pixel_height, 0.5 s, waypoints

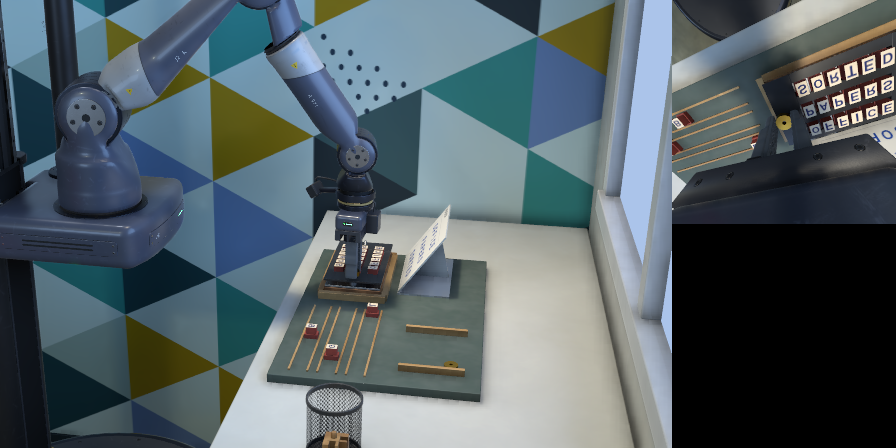R 42 714 1646, -1 100 0, 23 0 97, 21. Base. Camera 785, 1 36 93, 100 -2 0

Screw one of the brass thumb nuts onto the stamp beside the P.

R352269068500500500490 B500500500
